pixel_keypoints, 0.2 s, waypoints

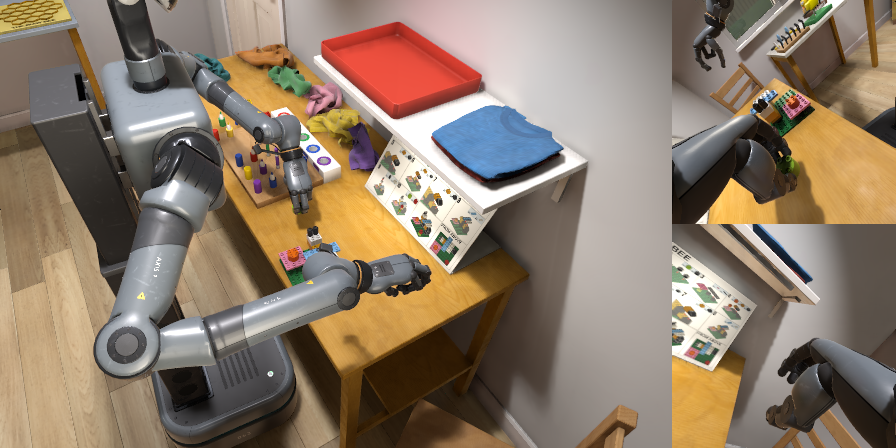R 151 129 1023, 44 51 74, 85 -49 -18, 44, tips 17 16 124, 26 77 125, 6 77 125, -13 40 67. L -115 -56 1401, 0 69 72, -39 -66 64, 23, tips 16 -28 123, 25 -68 124, 6 -68 124, -13 -40 60. Base. Camera 1045, 1 -69 -72

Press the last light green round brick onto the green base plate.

R549551500555600501583577500t500499500i500500500r500500499 L469418430469463432473473437t503476492i499513496m500513495r500499498 B500500500
